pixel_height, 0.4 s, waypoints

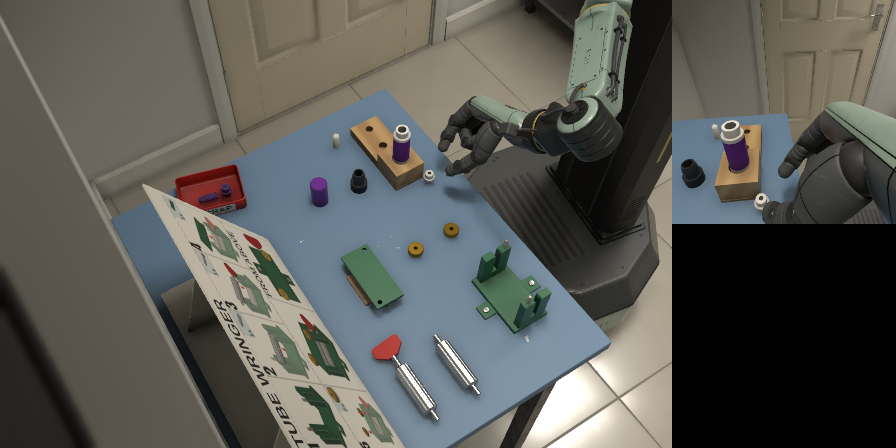R 150 968 782, -58 81 -8, -15 -1 99, 17, tips 19 31 148, 20 81 150, 8 53 89, -13 48 79. Base. Camera 1036, -3 83 56, 100 4 0

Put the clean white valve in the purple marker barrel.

R447157062499500498499t500500500i500500500r500500500 B500500500
